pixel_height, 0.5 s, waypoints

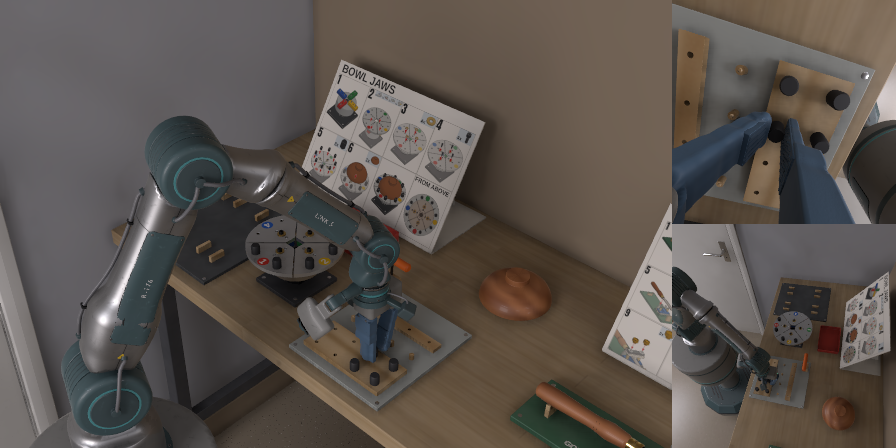R 53 1177 1224, 1 100 0, -72 1 -70, 16. Base. Camera 1202, 0 59 81, 100 1 0

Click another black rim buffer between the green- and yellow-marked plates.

R364319073500500500484 B500500500
